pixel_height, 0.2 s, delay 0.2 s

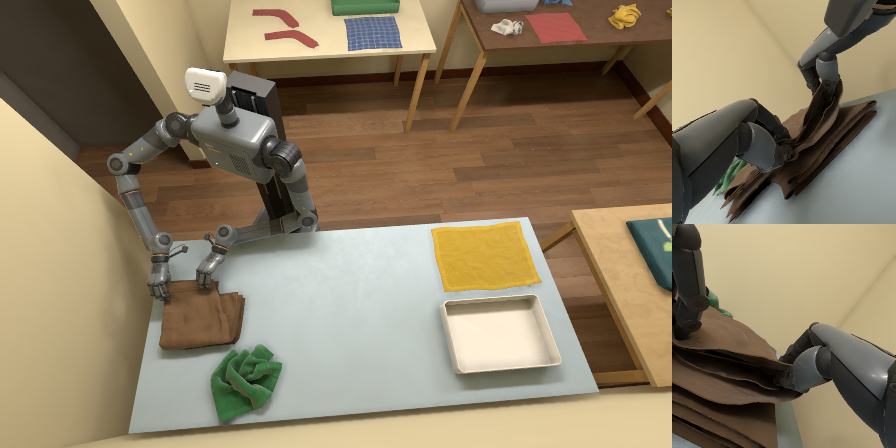R -676 1260 343, 7 77 -64, 7 -64 -76, 0, tips 17 36 125, 24 52 126, 6 51 126, -13 47 121. L -543 1277 400, -21 76 -62, 25 65 71, 0, tips 17 -43 121, 25 -59 125, 6 -58 125, -13 -51 121. Base. Camera 1329, 0 88 47, 100 0 0

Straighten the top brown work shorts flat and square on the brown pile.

R166295069t502523492i499487496m500492495r499501500 L204283045500500500500t503474487i498520492m500510496r500500500 B500500500
